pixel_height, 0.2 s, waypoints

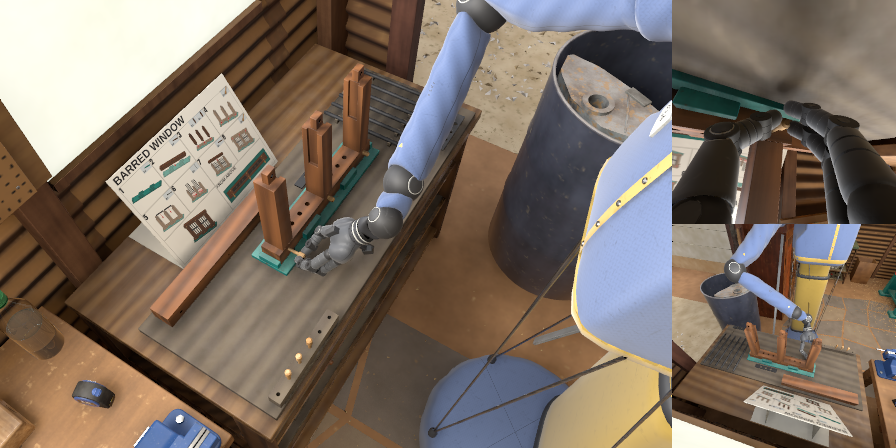R -70 1182 695, -68 73 10, -11 3 -99, 4, tips 0 -14 176, 15 9 177, -15 15 178. Base. Camera 1239, 0 83 56, 100 0 0

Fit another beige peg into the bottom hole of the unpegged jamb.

R304254057500500500496t500503499i500500500m500495498 B500500500
